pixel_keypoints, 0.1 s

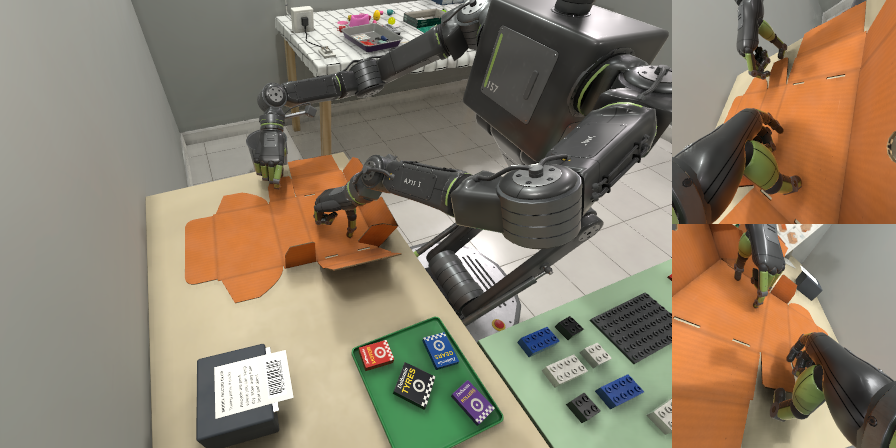R -153 -109 944, -1 79 62, 1 62 -79, 28, tips 15 17 107, 16 75 107, 6 44 74, -10 40 66, -21 39 60. L -6 5 846, -6 75 66, 87 36 -33, 50, tips 13 -3 123, 15 -91 123, 6 -44 75, -10 -40 66, -21 -39 60. Base. Camera 1415, 1 -69 -73

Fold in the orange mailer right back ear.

R439375476445433474443444480t503507497i500500500m500500500r499500500l500500500 L501451515507515517489504511t500490500i503496500m500500500r500500500l500500500 B500500500
